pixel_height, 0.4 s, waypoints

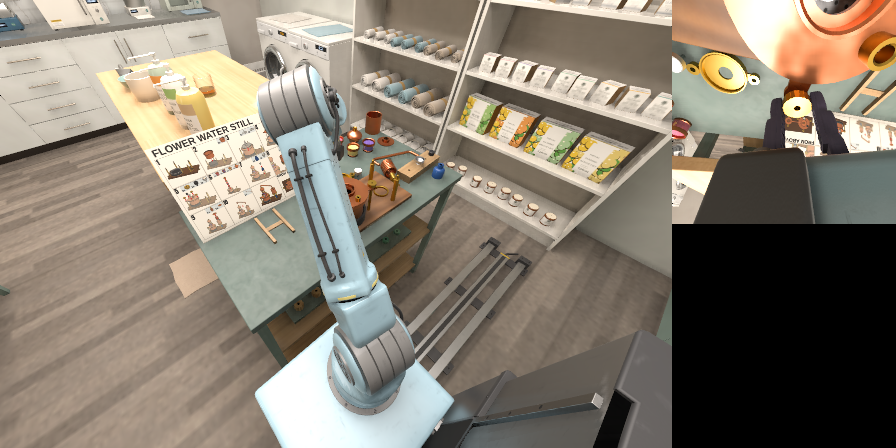R -21 503 674, 0 100 0, -40 0 -92, 26. Base. Camera 643, 0 75 66, 100 0 0

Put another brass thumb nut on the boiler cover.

R331172139500599500474
